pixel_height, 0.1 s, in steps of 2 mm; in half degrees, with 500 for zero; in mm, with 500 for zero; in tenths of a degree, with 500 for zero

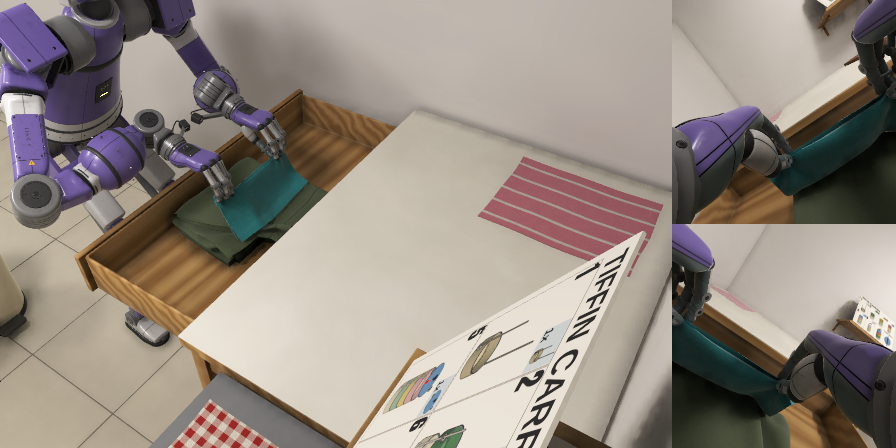R -276 910 1092, 44 85 -30, 70 -53 -48, 0, tips 15 44 122, 17 59 126, 3 56 125, -12 49 122. L -179 912 1232, 44 85 -31, -70 53 48, 0, tips 17 -45 122, 21 -60 126, 4 -58 126, -12 -52 122. Base. Camera 1744, -2 68 73, 100 3 0

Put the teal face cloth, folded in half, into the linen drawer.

R219192411501500502500t504525487i502479491m501491496r500500500 L266155410502500502500t502476488i498520492m501509496r500500500 B500500500
